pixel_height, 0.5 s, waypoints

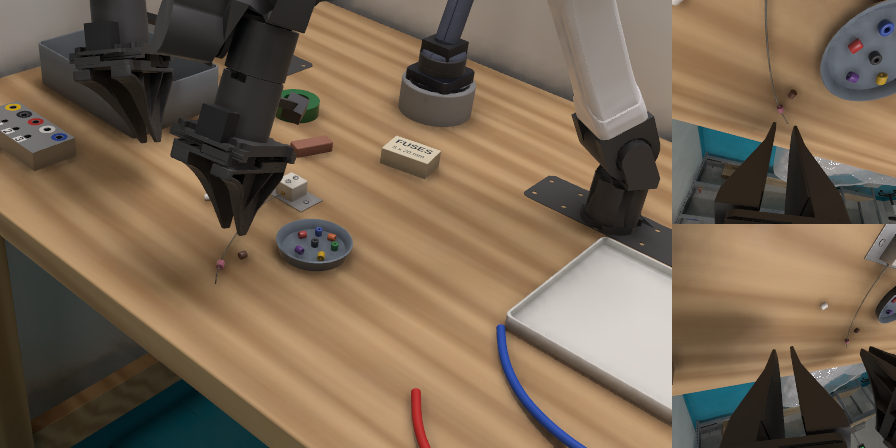R -164 492 887, 14 88 -45, 94 -26 -21, 14. L -55 506 746, -22 91 -34, 86 1 -51, 17. Camera 556, 5 56 83, 100 -9 0

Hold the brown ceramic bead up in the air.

R149131063 L240219047498531501500
